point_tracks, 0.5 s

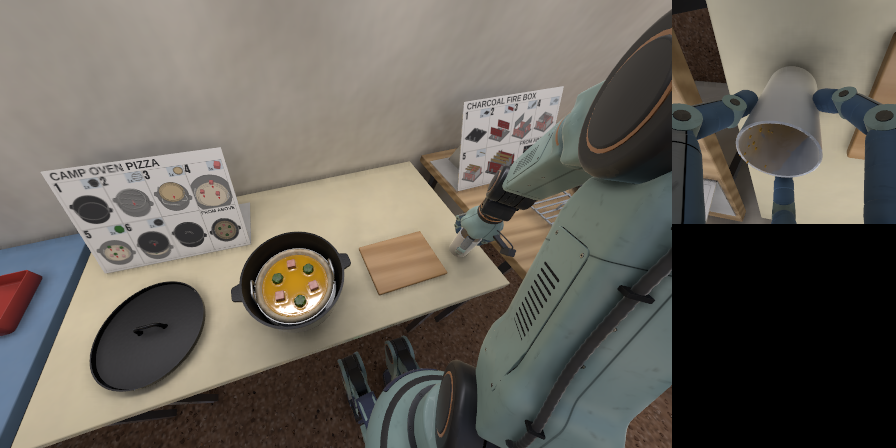R 389 49 667, 13 49 86, -97 -12 21, 52, tips 0 -32 147, 30 18 147, -30 17 147. Base. Camera 620, 0 -61 -79
0: (483.7, 219.3, 0.563)
1: (478.9, 241.2, 0.660)
2: (452.7, 237.9, 0.674)
3: (0.000, -0.032, 0.147)
4: (0.030, 0.018, 0.147)
5: (-0.030, 0.017, 0.147)
base: (0.000, 0.000, 0.000)

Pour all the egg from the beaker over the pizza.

0: (483.8, 219.3, 0.563)
1: (486.4, 242.1, 0.655)
2: (445.7, 237.1, 0.678)
3: (0.000, -0.054, 0.147)
4: (0.047, 0.027, 0.147)
5: (-0.048, 0.027, 0.147)
